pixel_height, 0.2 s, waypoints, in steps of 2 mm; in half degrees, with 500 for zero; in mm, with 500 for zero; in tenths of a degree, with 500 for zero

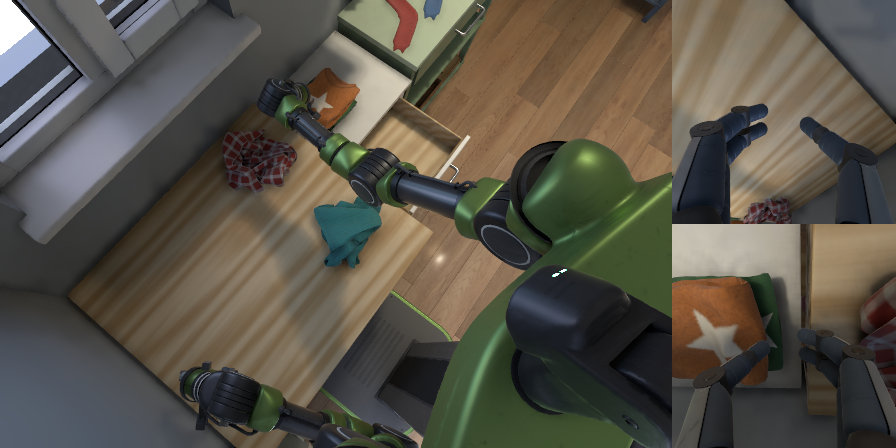R -74 1125 667, 5 100 6, -59 8 -80, 30, tips 0 -24 146, 12 23 146, -12 24 146. L -252 1007 -62, -12 99 8, -99 -12 9, 35, tips 0 26 145, 12 -26 147, -12 -26 147. Base. Camera 1918, 3 96 28, 100 -3 0

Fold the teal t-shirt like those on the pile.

R299119397499500501501t500499499i500501500m500500500 L211374456500500500501t500501500i500500499m500500500 B499500500
